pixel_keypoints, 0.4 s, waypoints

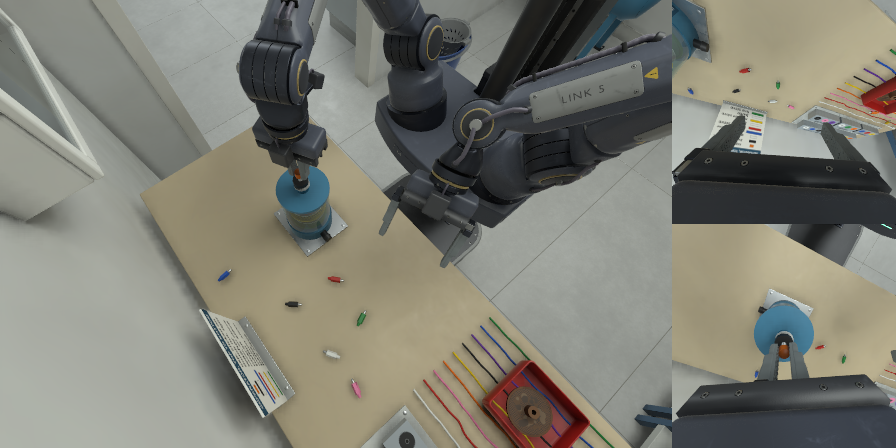R -71 -102 605, 3 40 92, 92 36 -18, 15. L 141 35 569, -31 81 50, 86 46 -22, 110. Base. Camera 746, -3 -39 -92

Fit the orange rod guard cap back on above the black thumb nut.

R453362516458420511467425515 L609441500
